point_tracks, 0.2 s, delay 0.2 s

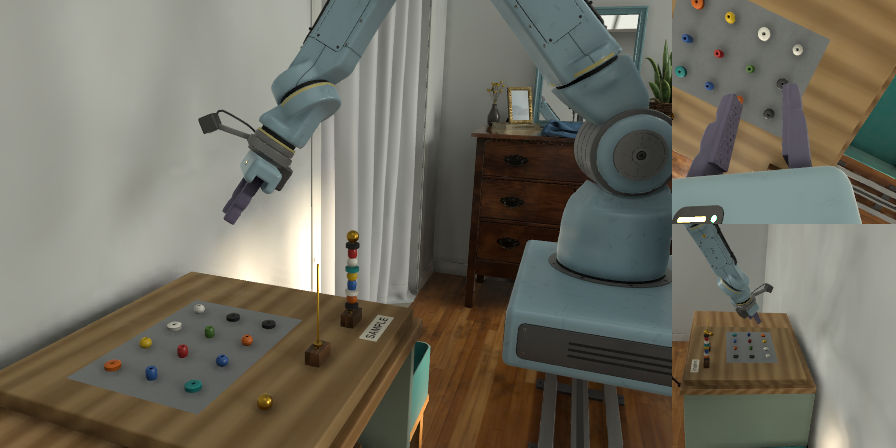R -151 -24 819, -57 82 9, -22 -26 94, 36. Base. Camera 1144, 1 -96 -26
0: (276.8, 137.8, 0.808)
1: (231.6, 211.3, 0.793)
2: (229.8, 202.4, 0.845)
base: (0.000, 0.000, 0.000)

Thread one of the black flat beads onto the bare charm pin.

0: (278.5, 187.2, 0.824)
1: (234.3, 260.2, 0.808)
2: (232.4, 248.5, 0.861)
